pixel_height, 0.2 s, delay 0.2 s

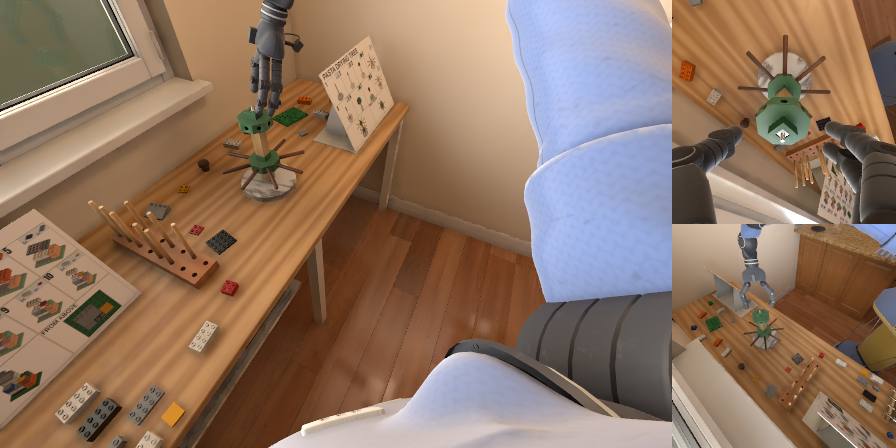R -205 383 777, -33 93 -14, 38 -1 -92, 107, tips 0 -66 176, 15 63 178, -15 64 178. Base. Camera 688, 0 76 65, 100 0 0

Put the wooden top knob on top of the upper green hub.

R260090320500500500471t500517500i500487500m500487500 B500500500
